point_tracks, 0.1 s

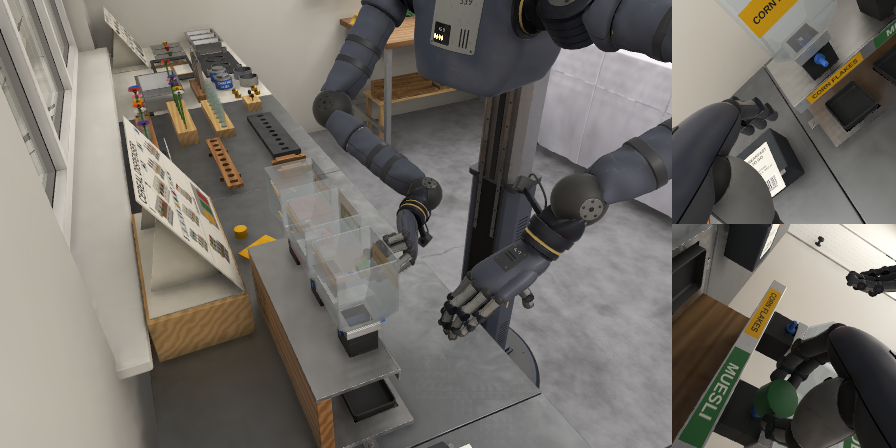R 61 81 985, -89 41 -20, 40 49 -77, 27, tips 15 25 124, 24 67 125, 5 67 125, -10 43 56, -22 42 51. L 234 141 802, 4 83 56, 96 -19 20, 96, tips 15 23 117, 22 -117 118, 4 -118 118, -12 -118 115, -28 -115 95. Base. Camera 819, -5 -83 -56
0: (421.0, 239.2, 1.009)
1: (361.5, 259.0, 1.003)
2: (372.6, 272.7, 0.967)
3: (0.015, 0.025, 0.124)
4: (0.024, 0.067, 0.125)
5: (0.005, 0.067, 0.125)
6: (-0.010, 0.043, 0.056)
7: (-0.022, 0.042, 0.051)
10: (496.6, 252.4, 0.735)
11: (519.9, 306.0, 0.814)
12: (452.1, 322.6, 0.791)
13: (0.015, 0.023, 0.117)
14: (0.022, -0.117, 0.118)
15: (0.004, -0.118, 0.118)
16: (-0.012, -0.118, 0.115)
17: (-0.028, -0.115, 0.095)
base: (0.000, 0.000, 0.000)

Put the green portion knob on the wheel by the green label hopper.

0: (419.3, 239.1, 1.010)
1: (361.6, 261.0, 0.998)
2: (369.3, 270.5, 0.973)
3: (0.016, 0.047, 0.118)
4: (0.022, 0.057, 0.123)
5: (0.005, 0.055, 0.121)
6: (-0.011, 0.044, 0.055)
7: (-0.021, 0.041, 0.052)
10: (496.3, 252.3, 0.735)
11: (519.7, 305.8, 0.814)
12: (451.9, 322.4, 0.791)
